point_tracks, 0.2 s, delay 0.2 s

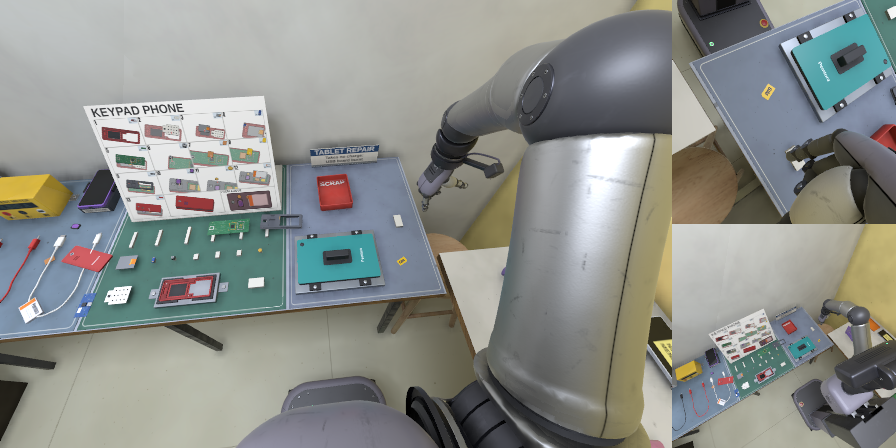R 248 -62 616, 59 30 75, -77 50 40, 61, tips 13 -11 103, 13 89 104, 5 37 63, -8 34 55. Base. Camera 1441, 0 -57 -82
0: (425.1, 173.4, 0.526)
1: (458.9, 186.6, 0.601)
2: (426.6, 205.6, 0.632)
3: (0.013, -0.011, 0.103)
4: (0.013, 0.089, 0.104)
5: (0.005, 0.037, 0.063)
6: (-0.008, 0.034, 0.055)
base: (0.000, 0.000, 0.000)

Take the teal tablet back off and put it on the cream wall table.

0: (412.4, 165.7, 0.521)
1: (438.2, 196.4, 0.603)
2: (402.8, 194.0, 0.640)
3: (0.013, -0.010, 0.103)
5: (0.005, 0.036, 0.063)
